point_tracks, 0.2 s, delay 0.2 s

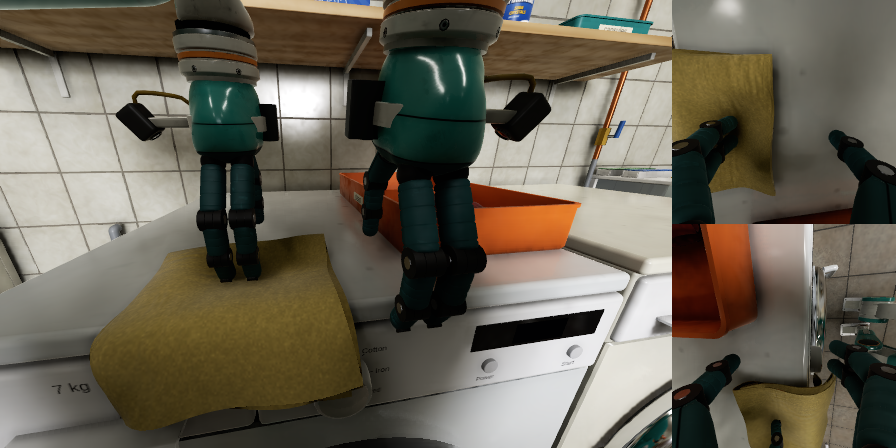R 48 29 201, -4 85 52, 16 52 -84, 97, tips 0 -58 146, 12 57 146, -12 56 147. L -99 12 256, -2 89 45, -17 -44 88, 101, tips 0 59 146, 12 -59 147, -12 -60 147. Base. Head -10 18. Camera 118, 0 -95 -31
0: (419.8, 105.4, 0.139)
1: (369.5, 222.2, 0.250)
2: (419.6, 311.2, 0.152)
3: (0.000, -0.058, 0.146)
4: (0.012, 0.057, 0.146)
5: (-0.012, 0.056, 0.147)
10: (228.7, 117.2, 0.202)
11: (256.3, 212.0, 0.309)
12: (237.2, 265.5, 0.203)
13: (0.000, 0.059, 0.146)
14: (0.012, -0.059, 0.147)
15: (-0.012, -0.060, 0.147)
base: (0.000, 0.000, 0.000)
head: (-0.173, 0.313)

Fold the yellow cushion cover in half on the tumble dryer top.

0: (419.1, 105.6, 0.139)
1: (369.1, 222.1, 0.251)
2: (419.1, 311.1, 0.152)
3: (0.000, -0.058, 0.145)
10: (233.4, 121.5, 0.220)
11: (257.8, 210.1, 0.326)
12: (241.8, 256.8, 0.223)
14: (0.012, -0.057, 0.147)
15: (-0.012, -0.055, 0.147)
